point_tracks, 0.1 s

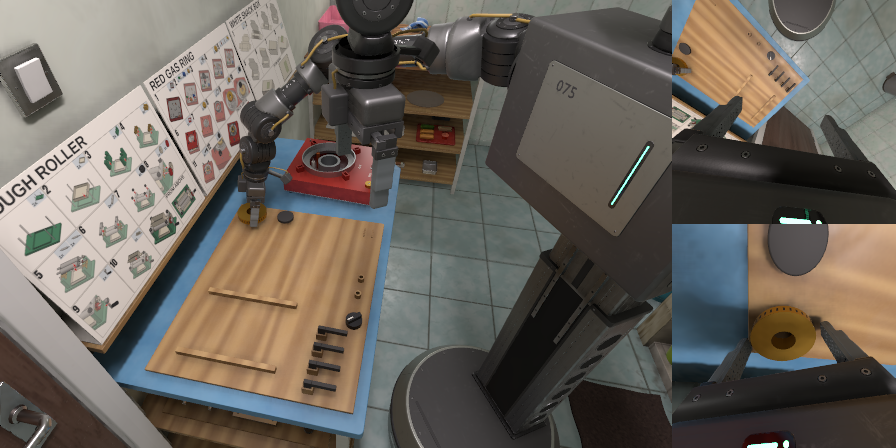R -243 -39 1129, -20 74 64, 22 67 -71, 97. L 31 -70 501, 0 73 69, 33 65 -69, 110. Base. Camera 779, 0 -73 -69
0: (254.3, 175.8, 1.053)
1: (250.3, 197.3, 1.171)
2: (252.8, 223.1, 1.088)
10: (363.9, 76.8, 0.418)
11: (379.9, 199.0, 0.456)
12: (341.8, 143.1, 0.545)
base: (0.000, 0.000, 0.000)

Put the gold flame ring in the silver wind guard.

0: (254.6, 175.9, 1.053)
1: (251.0, 201.5, 1.157)
2: (252.7, 218.5, 1.102)
10: (363.9, 76.9, 0.419)
11: (379.9, 199.0, 0.456)
12: (341.8, 143.1, 0.545)
